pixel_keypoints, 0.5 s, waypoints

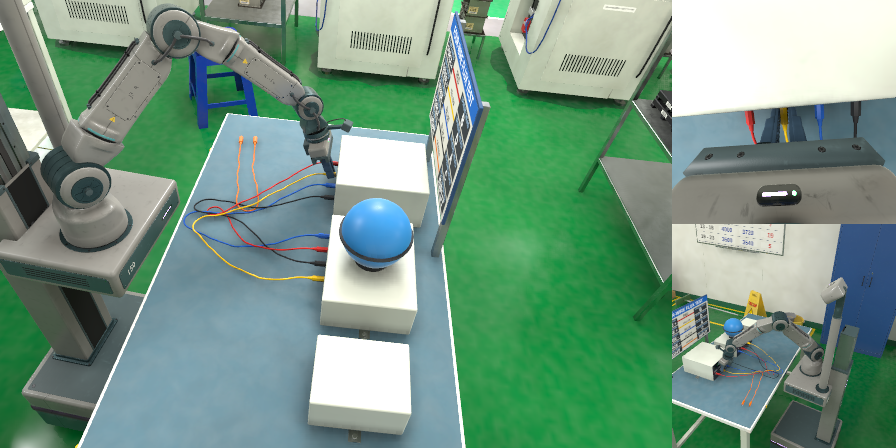R -16 -148 1353, 26 70 67, -9 70 -71, 11. Base. Camera 904, 7 -70 -71

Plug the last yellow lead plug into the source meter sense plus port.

R481370501494418497494424503 B500500500
